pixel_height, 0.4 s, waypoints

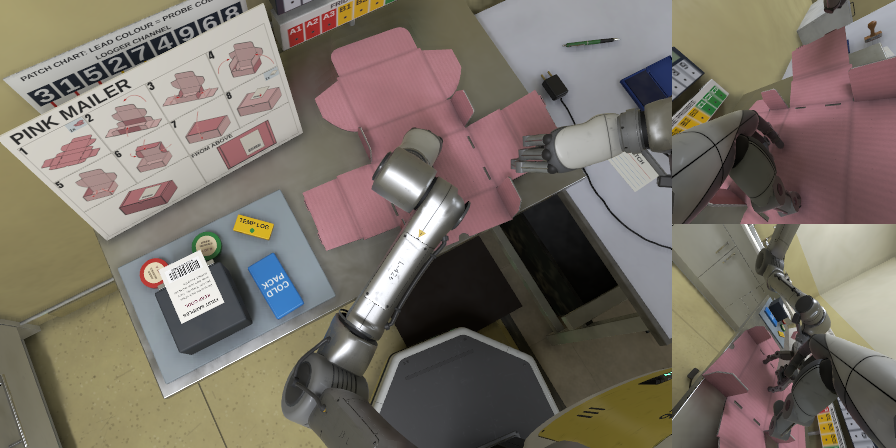R 326 840 359, -35 88 34, -90 -22 -37, 24, tips 15 23 122, 17 79 124, 7 47 81, -11 44 72. L 158 958 381, 0 100 0, -40 0 -91, 46, tips 12 -8 133, 16 -94 134, 7 -47 80, -11 -43 71. Base. Camera 975, 0 96 28, 100 0 0

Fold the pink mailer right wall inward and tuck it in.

R526185110532499495499t500500500i500500500m500500500r500500500 L416173005500500500485t501495500i501501500m500500500r500500500 B500500500
